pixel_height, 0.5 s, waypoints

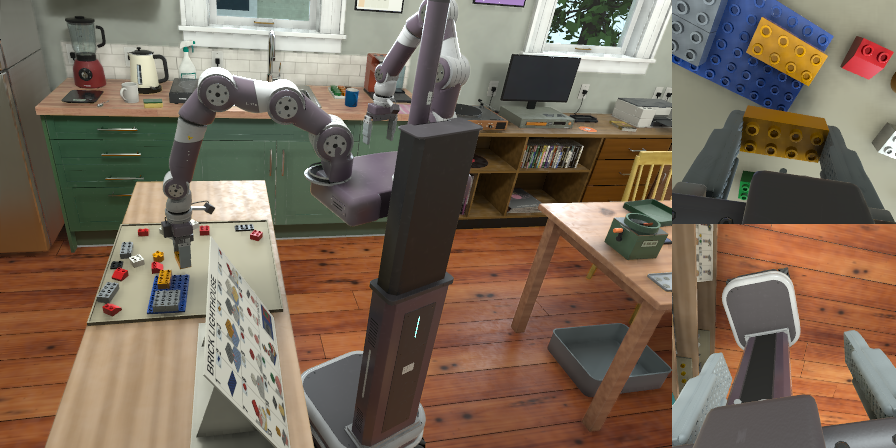R 197 563 1616, 0 100 0, 84 0 54, 94. L -370 784 1128, -1 100 0, -48 -1 88, 62. Base. Camera 866, 4 50 87, 100 -8 0

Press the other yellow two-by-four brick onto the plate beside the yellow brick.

R377137303500500500500 L176264068499533500490 B500500500
